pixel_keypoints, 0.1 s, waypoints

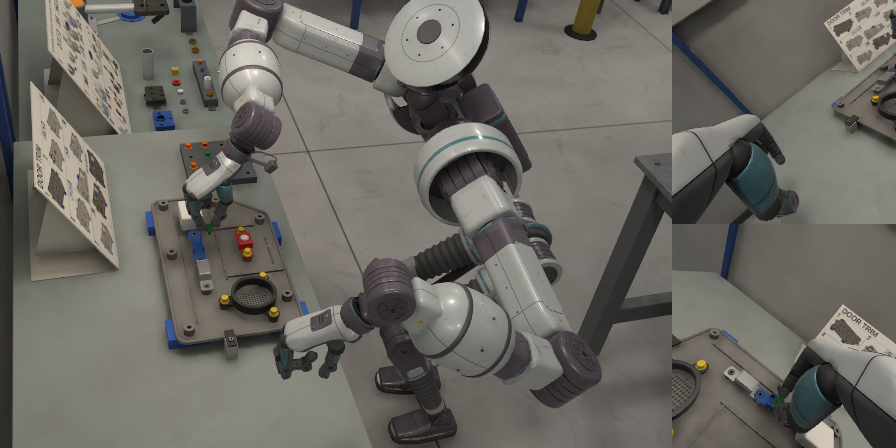R -287 -5 1853, -9 76 65, -91 20 -36, 2, tips 22 41 153, 24 71 156, 8 55 82. L -55 263 1485, -11 76 64, 99 1 16, 29, tips 22 -24 153, 22 -93 155, 9 -54 92. Base. Camera 1348, 10 -76 -64

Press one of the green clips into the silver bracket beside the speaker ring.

R373467466376530466370532467t501507498i501493498m500501497 L475649500482716500455717500t500500500i500500499m500500500 B501500500
